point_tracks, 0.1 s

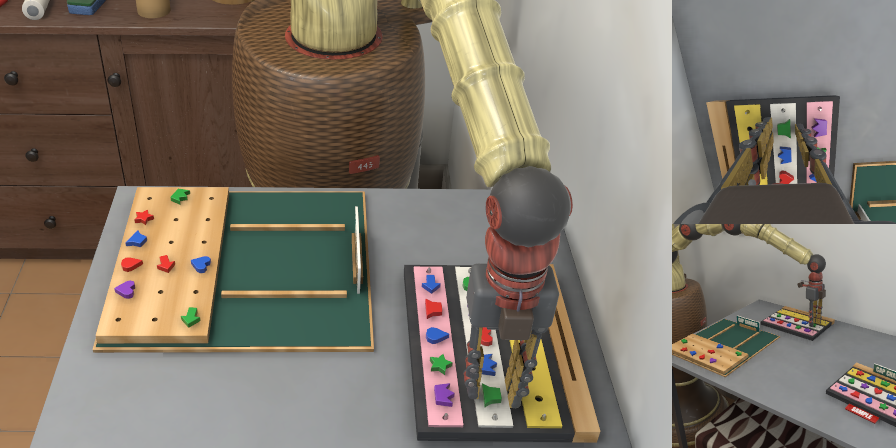R 195 196 1046, -1 77 64, -100 -1 0, 36. Base. Camera 871, 1 -77 -64
0: (506.8, 313.6, 0.969)
1: (516.2, 382.4, 1.046)
2: (470.6, 381.9, 1.046)
base: (0.000, 0.000, 0.000)

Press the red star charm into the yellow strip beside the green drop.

0: (506.0, 300.6, 0.958)
1: (515.4, 370.5, 1.035)
2: (469.4, 369.6, 1.036)
